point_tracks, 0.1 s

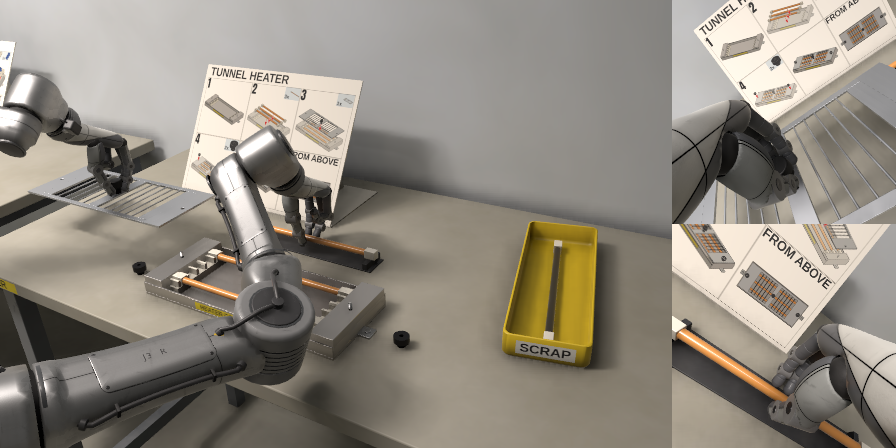R -55 20 1239, 6 89 46, 54 -42 73, 16, tips 16 35 135, 25 67 136, 6 67 136, -11 43 72. L -436 -75 1293, 10 90 43, -54 41 -74, 11, tips 16 -37 133, 26 -63 135, 6 -66 135, -11 -42 62. Base. Camera 605, -6 -89 -46
0: (300.8, 175.3, 1.184)
1: (300.9, 237.5, 1.225)
2: (311.6, 229.4, 1.252)
3: (0.016, 0.035, 0.135)
4: (0.025, 0.067, 0.136)
5: (0.006, 0.067, 0.136)
6: (-0.011, 0.043, 0.072)
10: (99.9, 127.4, 1.241)
11: (109.0, 188.3, 1.281)
12: (121.2, 182.6, 1.304)
13: (0.016, -0.037, 0.133)
14: (0.026, -0.063, 0.135)
15: (0.006, -0.066, 0.135)
16: (-0.011, -0.042, 0.062)
base: (0.000, 0.000, 0.000)

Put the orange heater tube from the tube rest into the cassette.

0: (300.9, 175.3, 1.183)
1: (302.4, 236.4, 1.229)
2: (310.3, 230.4, 1.248)
3: (0.017, 0.040, 0.135)
4: (0.025, 0.061, 0.136)
5: (0.006, 0.062, 0.136)
10: (99.8, 126.9, 1.240)
11: (111.0, 186.8, 1.285)
12: (118.9, 183.1, 1.299)
13: (0.013, -0.050, 0.129)
14: (0.025, -0.057, 0.133)
15: (0.007, -0.059, 0.132)
16: (-0.011, -0.043, 0.062)
